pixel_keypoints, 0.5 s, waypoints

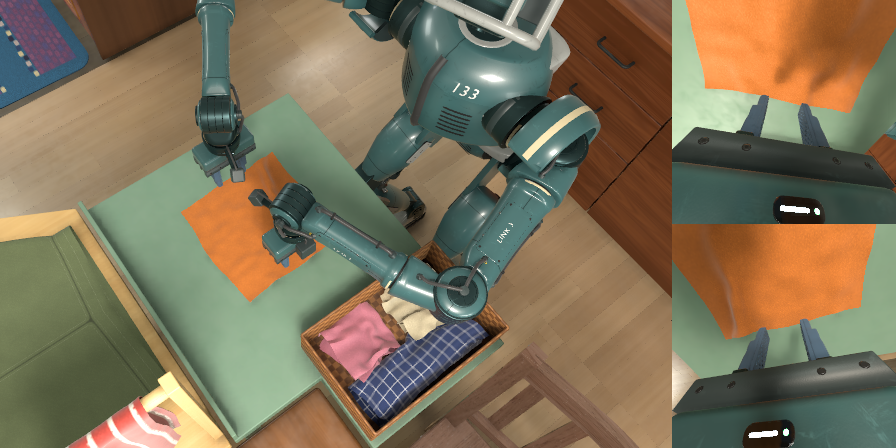R -216 -103 1317, -4 41 91, -80 53 -28, 44. L -78 56 1252, -4 41 91, 79 -55 28, 43. Base. Camera 1212, 4 -42 -91

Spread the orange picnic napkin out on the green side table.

R389390530 L459515531473537528448564528
